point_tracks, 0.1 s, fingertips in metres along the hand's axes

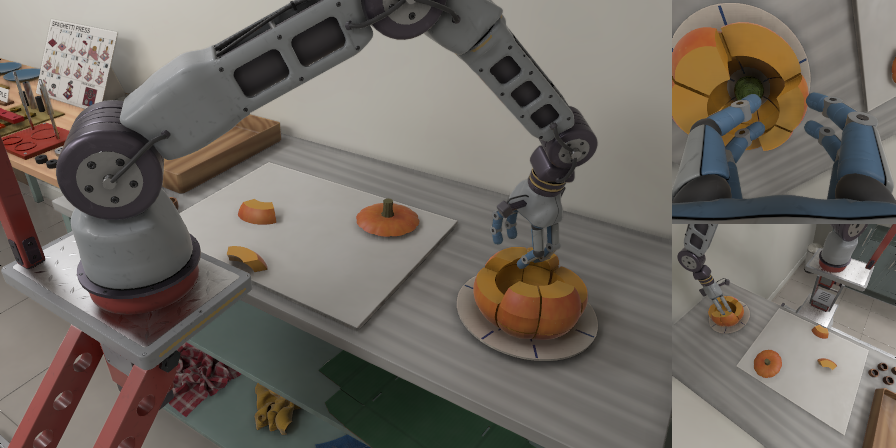R 345 44 1063, -8 72 69, -47 -63 61, 50, tips 18 -33 147, 18 33 146, -18 33 146, -18 -32 146. Base. Camera 751, -2 -84 -54
0: (537.8, 198.3, 0.981)
1: (529.5, 258.2, 1.042)
2: (504.9, 234.1, 1.085)
3 thumb: (0.018, -0.033, 0.147)
4 index: (0.018, 0.033, 0.146)
5 middle: (-0.018, 0.033, 0.146)
6 ring: (-0.018, -0.032, 0.146)
base: (0.000, 0.000, 0.000)

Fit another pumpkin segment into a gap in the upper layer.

0: (520.3, 188.5, 0.989)
1: (513.7, 249.4, 1.048)
2: (489.7, 224.3, 1.094)
3 thumb: (0.018, -0.035, 0.147)
4 index: (0.018, 0.035, 0.146)
5 middle: (-0.018, 0.035, 0.146)
6 ring: (-0.018, -0.034, 0.146)
